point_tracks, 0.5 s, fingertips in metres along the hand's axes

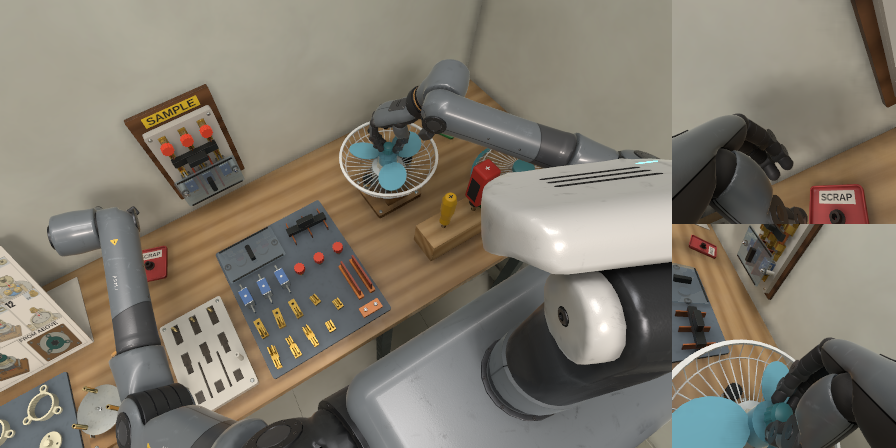R 119 -179 954, 8 50 86, -90 -33 28, 17, tips 16 28 123, 25 60 124, 6 62 125, -14 43 56. L -484 34 930, 9 49 87, 66 63 -42, 40, tips 17 -19 123, 26 -75 125, 6 -75 125, -13 -40 67. Base. Camera 928, -9 -49 -87
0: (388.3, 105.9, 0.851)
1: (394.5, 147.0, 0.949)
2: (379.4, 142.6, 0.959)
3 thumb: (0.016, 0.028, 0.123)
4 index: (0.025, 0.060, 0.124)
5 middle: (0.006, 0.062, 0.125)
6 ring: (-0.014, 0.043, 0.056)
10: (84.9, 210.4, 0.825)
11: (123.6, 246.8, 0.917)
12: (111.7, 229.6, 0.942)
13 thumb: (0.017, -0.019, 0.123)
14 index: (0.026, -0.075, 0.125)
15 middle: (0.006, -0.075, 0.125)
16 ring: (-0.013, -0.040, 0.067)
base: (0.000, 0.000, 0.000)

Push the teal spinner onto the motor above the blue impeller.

0: (388.1, 110.9, 0.861)
1: (391.1, 150.1, 0.962)
2: (382.3, 147.5, 0.968)
3 thumb: (0.023, 0.072, 0.100)
4 index: (0.023, 0.039, 0.115)
5 middle: (0.006, 0.039, 0.113)
6 ring: (-0.013, 0.042, 0.056)
10: (84.9, 210.5, 0.826)
11: (123.5, 246.8, 0.918)
12: (111.7, 229.7, 0.943)
13 thumb: (0.017, -0.018, 0.123)
14 index: (0.026, -0.075, 0.124)
15 middle: (0.006, -0.075, 0.124)
16 ring: (-0.013, -0.040, 0.068)
